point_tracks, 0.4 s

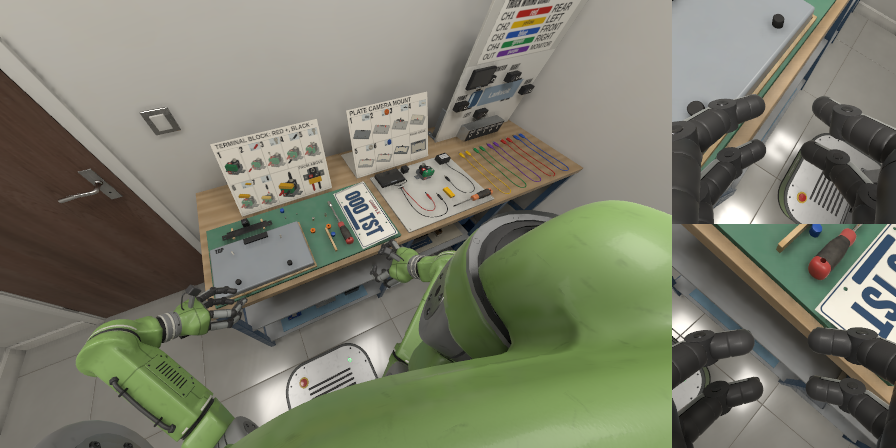R 140 119 709, -43 7 90, 42 -87 26, 32, tips 18 -25 131, 18 23 131, -18 22 131, -18 -23 131. L -284 219 632, 52 -4 85, 79 39 -47, 32, tips 18 27 147, 18 -21 147, -18 -21 147, -18 21 147. Base. Camera 777, 0 -57 -82
0: (406.4, 264.5, 0.601)
1: (376.3, 268.2, 0.702)
2: (382.3, 253.2, 0.716)
3: (0.018, -0.025, 0.131)
4: (0.018, 0.023, 0.131)
5: (-0.018, 0.022, 0.131)
6: (-0.018, -0.023, 0.131)
10: (188.4, 317.6, 0.530)
11: (239.8, 305.6, 0.620)
12: (229.1, 295.4, 0.644)
13: (0.018, 0.027, 0.147)
14: (0.018, -0.021, 0.147)
15: (-0.018, -0.021, 0.147)
16: (-0.018, 0.021, 0.147)
base: (0.000, 0.000, 0.000)

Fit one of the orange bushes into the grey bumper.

0: (401.0, 259.9, 0.613)
1: (371.3, 263.9, 0.713)
2: (376.8, 250.2, 0.727)
3: (0.018, -0.022, 0.131)
4: (0.018, 0.022, 0.131)
6: (-0.018, -0.022, 0.131)
10: (188.4, 317.6, 0.530)
11: (239.6, 305.5, 0.620)
12: (229.3, 295.6, 0.644)
13: (0.018, 0.023, 0.147)
14: (0.018, -0.023, 0.147)
15: (-0.018, -0.023, 0.147)
16: (-0.018, 0.023, 0.147)
